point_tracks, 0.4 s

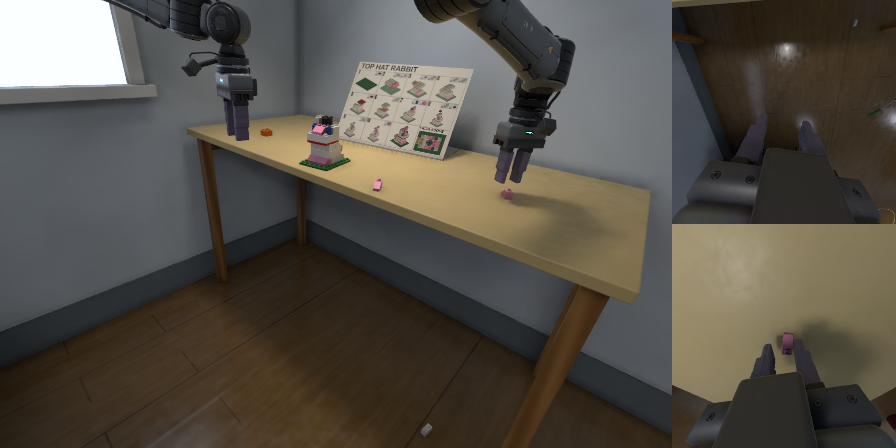R 406 -111 774, -4 89 45, 98 -4 17, 30. L -222 -207 741, -5 89 45, 56 40 -73, 46. Base. Camera 1026, 5 -89 -46
0: (522.6, 123.6, 0.720)
1: (497.8, 176.0, 0.770)
2: (516.6, 175.7, 0.779)
10: (232.0, 73.0, 0.686)
11: (241.9, 134.4, 0.717)
12: (232.0, 128.5, 0.765)
base: (0.000, 0.000, 0.000)

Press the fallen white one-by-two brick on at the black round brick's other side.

0: (523.2, 123.4, 0.719)
1: (498.4, 175.9, 0.770)
2: (517.2, 175.6, 0.778)
10: (232.5, 73.1, 0.686)
11: (242.4, 134.4, 0.717)
12: (232.4, 128.5, 0.765)
base: (-0.084, -0.066, 0.186)
